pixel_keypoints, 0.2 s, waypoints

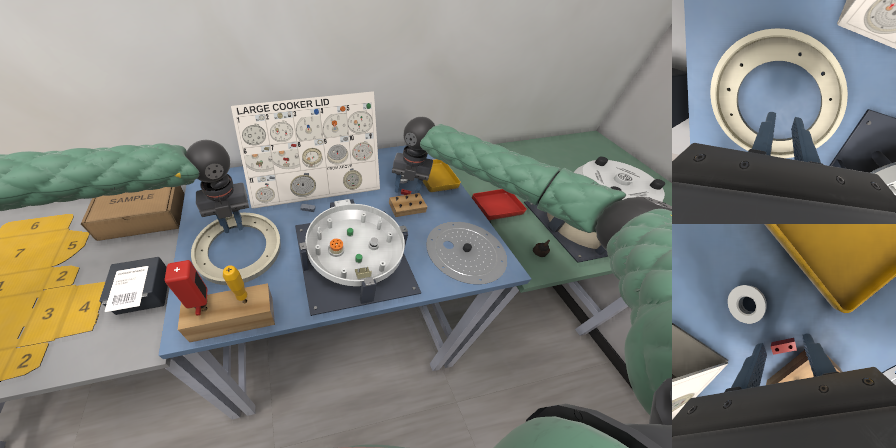R 231 -109 1001, 0 67 74, 94 26 -23, 52. L -271 5 807, 0 67 75, 96 -21 19, 24. Base. Head -10 48. Camera 688, 0 -67 -75

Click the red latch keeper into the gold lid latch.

R576404500564447496574451505 L384451500 B500500500
